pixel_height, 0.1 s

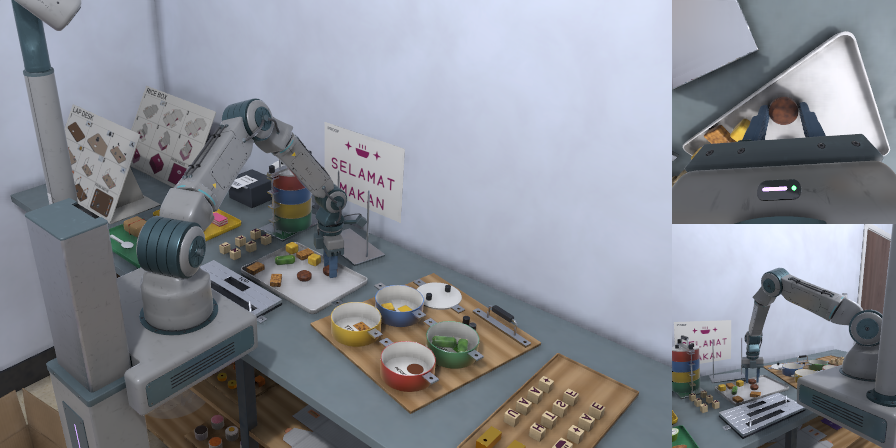R -9 1070 1728, 0 100 0, 28 1 -96, 44. Base. Camera 1091, 0 47 88, 100 -1 0

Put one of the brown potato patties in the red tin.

R329267021500500500497 B500500500
